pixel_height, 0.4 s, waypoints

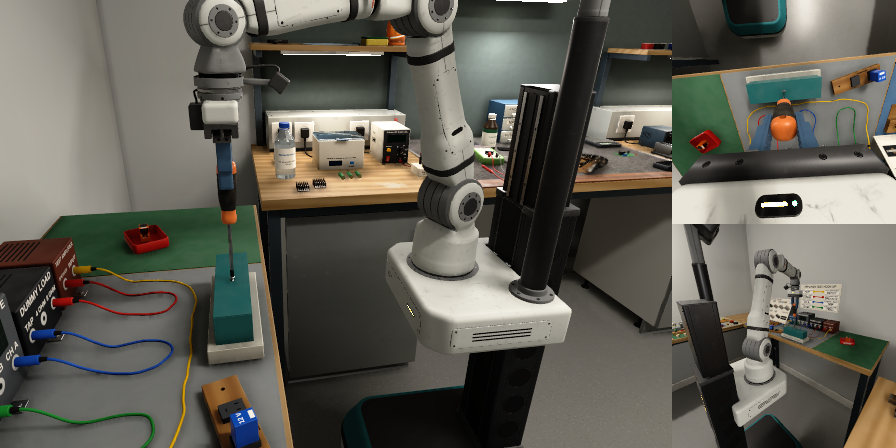R -167 215 678, 0 100 0, 20 0 -98, 31. Base. Camera 481, 1 39 92, 100 -2 0

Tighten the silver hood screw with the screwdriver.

R225181260500607500490
